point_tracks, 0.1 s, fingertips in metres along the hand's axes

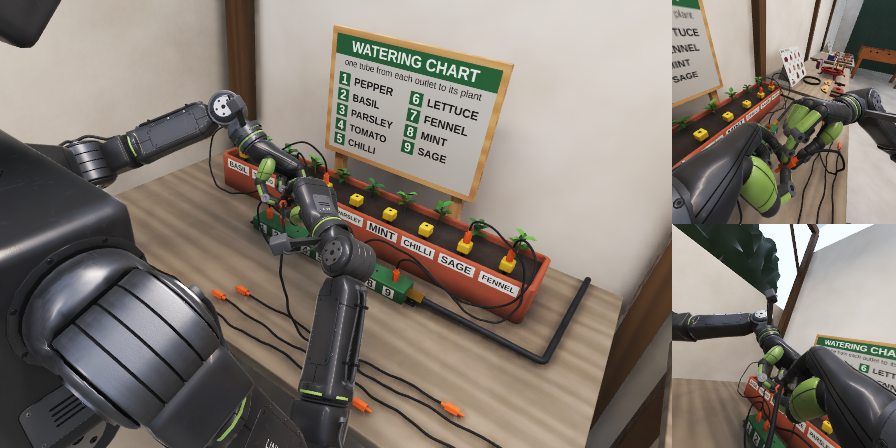R -94 -37 843, -52 7 85, 3 -99 10, 0, tips 15 36 124, 16 58 124, 7 44 65, -9 41 58, -21 41 52. L -98 -29 858, 3 99 -13, -99 0 -17, 2, tips 18 -34 106, 19 -57 108, 7 -45 62, -10 -43 56, -22 -42 51. Base. Camera 664, 8 -83 -56
0: (316.2, 194.9, 0.741)
1: (284.5, 208.3, 0.842)
2: (284.9, 197.7, 0.844)
3 thumb: (0.015, 0.036, 0.124)
4 index: (0.016, 0.058, 0.124)
5 middle: (0.007, 0.044, 0.065)
6 ring: (-0.009, 0.041, 0.058)
7 little: (-0.021, 0.041, 0.052)
10: (282.4, 146.2, 0.874)
11: (277.2, 207.6, 0.856)
12: (288.8, 207.7, 0.860)
13 thumb: (0.018, -0.034, 0.106)
14 index: (0.019, -0.057, 0.108)
15 middle: (0.007, -0.045, 0.062)
16 ring: (-0.010, -0.043, 0.056)
17 little: (-0.022, -0.042, 0.051)
base: (0.000, 0.000, 0.000)

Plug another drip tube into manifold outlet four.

0: (316.2, 194.8, 0.741)
1: (284.5, 208.4, 0.842)
2: (284.9, 197.5, 0.844)
3 thumb: (0.017, 0.054, 0.117)
4 index: (0.019, 0.042, 0.118)
5 middle: (0.007, 0.045, 0.063)
6 ring: (-0.010, 0.041, 0.057)
10: (282.5, 146.2, 0.873)
11: (277.1, 207.7, 0.856)
12: (289.1, 207.7, 0.860)
13 thumb: (0.018, -0.032, 0.106)
14 index: (0.019, -0.059, 0.108)
16 ring: (-0.010, -0.042, 0.056)
17 little: (-0.021, -0.041, 0.051)
